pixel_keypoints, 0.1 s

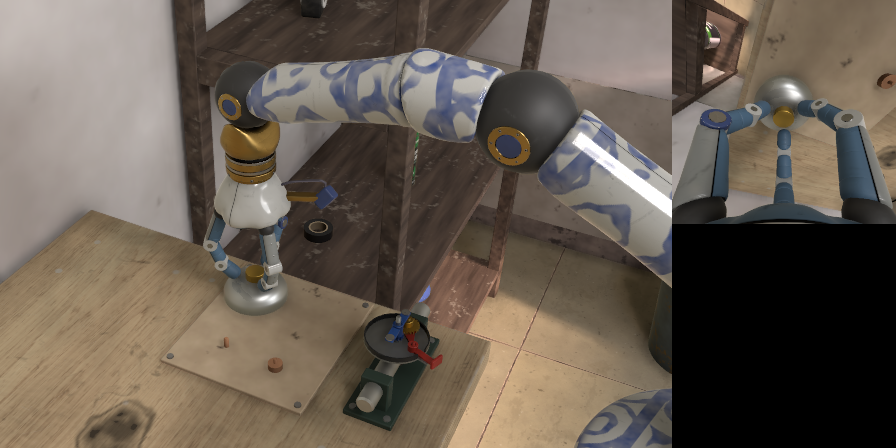R -104 57 1158, -2 81 59, -51 50 -70, 37, tips 0 -26 146, 23 13 147, -23 13 146. Camera 784, 3 -81 -59

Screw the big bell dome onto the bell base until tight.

R416450500428551497409579504t500505500i495498500m508495500
